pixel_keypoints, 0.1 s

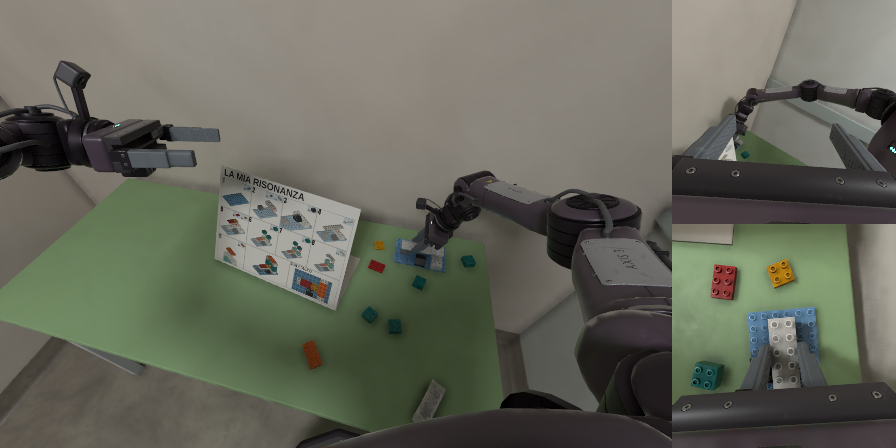R 251 64 884, -38 54 75, 25 -72 64, 31. L -199 -115 416, 100 0 10, 9 51 -85, 110. Base. Head -16 48. Camera 752, 0 -66 -75

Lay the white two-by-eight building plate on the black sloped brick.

R604499501578534512579527490 L277379500348403500377365500 B500500500
